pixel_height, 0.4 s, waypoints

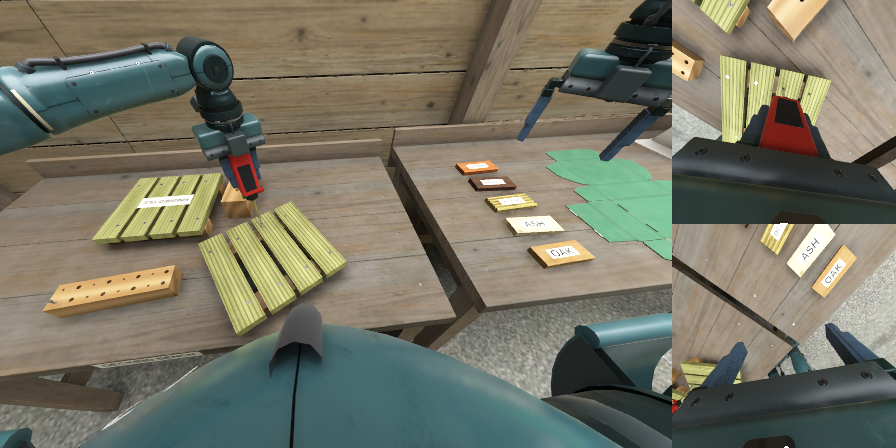R 392 186 364, -1 100 1, 84 1 -54, 110. L -200 292 411, -2 100 3, 81 0 59, 42. Base. Camera 503, 0 73 68, 100 0 0

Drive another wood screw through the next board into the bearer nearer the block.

R562141317500500500500 L247183192500501499490 B500500500
